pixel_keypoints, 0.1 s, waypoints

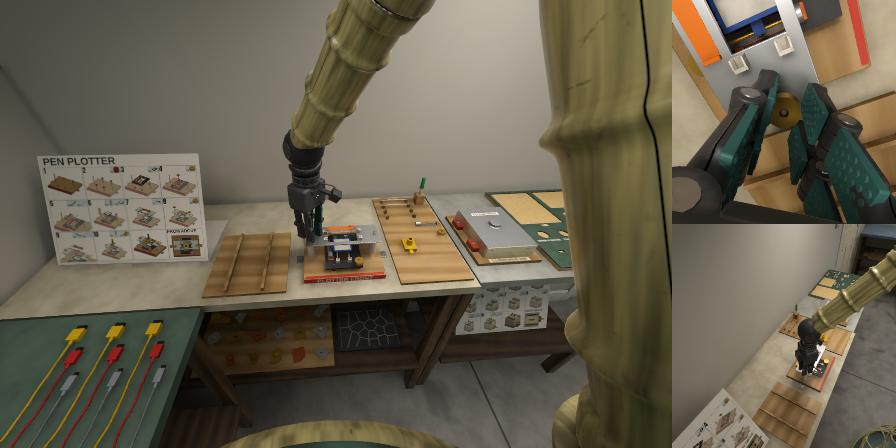R -70 18 680, -1 78 62, -56 51 -65, 20. Base. Head -3 39. Camera 550, 0 -78 -63

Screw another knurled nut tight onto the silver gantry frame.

R470450499476506489470510510 B500500500 E502503
